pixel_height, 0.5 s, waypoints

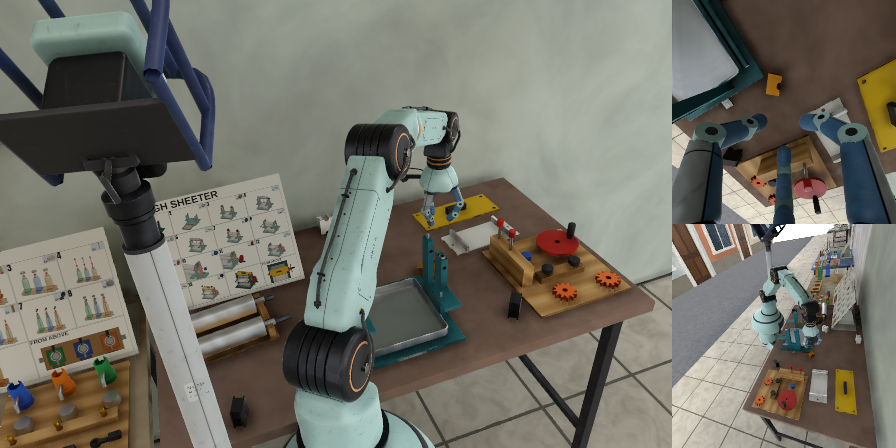R 190 806 1166, -1 100 -3, 66 3 75, 43, tips 0 -30 146, 25 14 146, -25 14 147. Base. Camera 978, -5 57 82, 100 10 0

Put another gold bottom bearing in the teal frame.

R437229128484566493506t500497500i503502500m497502500
